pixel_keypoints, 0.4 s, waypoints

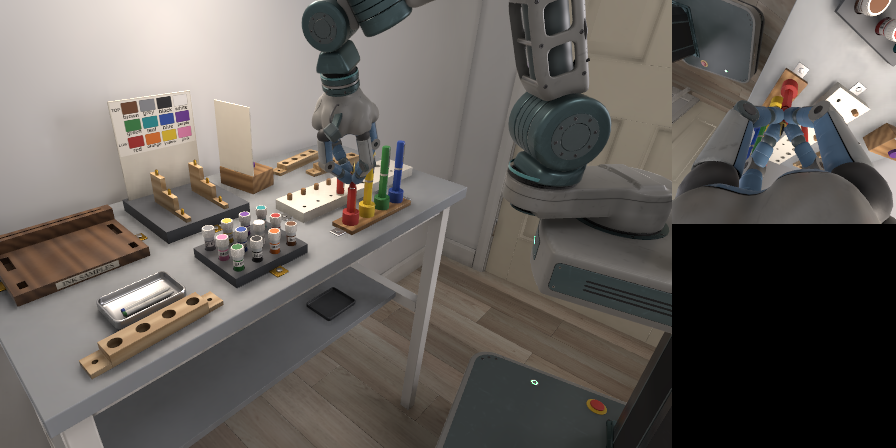R 30 -93 787, 14 76 64, -56 -47 68, 6, tips 0 -13 156, 12 0 156, 0 12 157, -13 0 157. Base. Camera 408, 4 -88 -48

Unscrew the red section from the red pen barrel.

R507330501521420509510422491t500511494i484500491m500483490r517500490 B500500500
